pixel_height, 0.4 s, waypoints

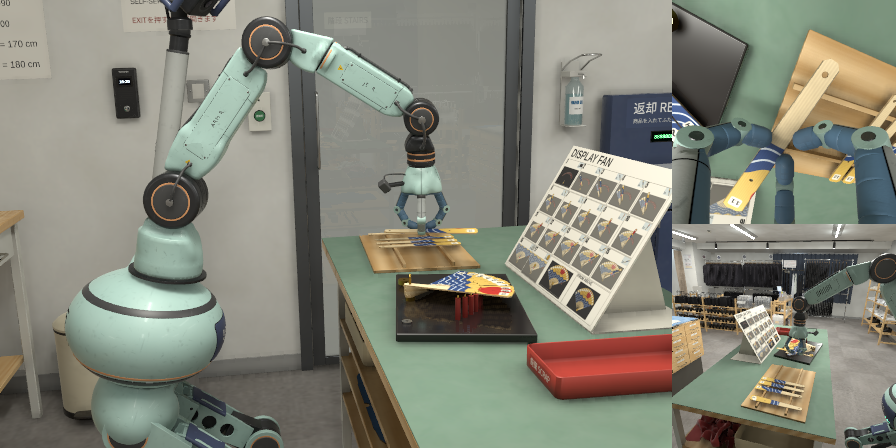R 177 360 1492, 1 100 8, 12 -8 99, 22, tips 0 -21 132, 15 9 132, -15 10 132. Base. Camera 452, -1 22 98, 100 3 0

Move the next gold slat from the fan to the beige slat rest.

R414228073505479500496t500502499i500499499m501499499 B499500500
